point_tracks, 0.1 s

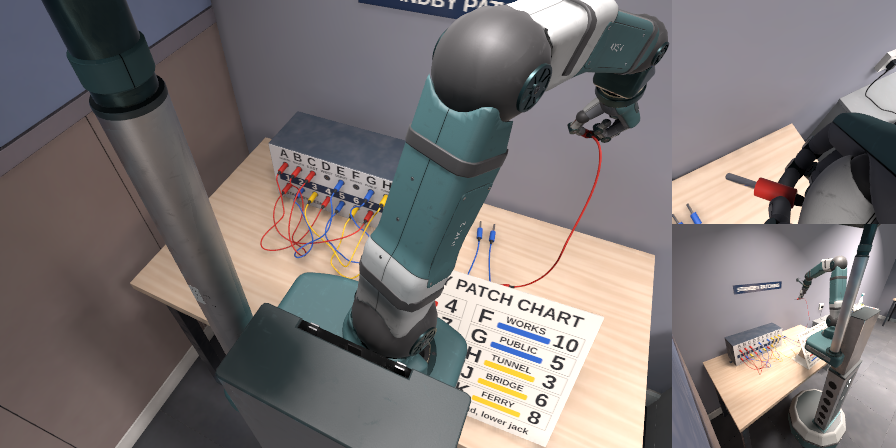R 450 -159 819, -29 39 87, 96 16 25, 2, tips 17 34 106, 19 58 108, 6 45 62. Base. Camera 963, -5 -65 -76
0: (638.1, 94.8, 0.714)
1: (575.2, 135.3, 0.816)
2: (585.0, 137.8, 0.822)
3: (0.017, 0.034, 0.106)
4: (0.019, 0.058, 0.108)
5: (0.006, 0.045, 0.062)
base: (0.000, 0.000, 0.000)

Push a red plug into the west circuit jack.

0: (640.4, 91.7, 0.706)
1: (577.2, 130.8, 0.811)
2: (586.3, 133.3, 0.816)
3: (0.021, 0.042, 0.103)
4: (0.021, 0.047, 0.101)
5: (0.006, 0.045, 0.061)
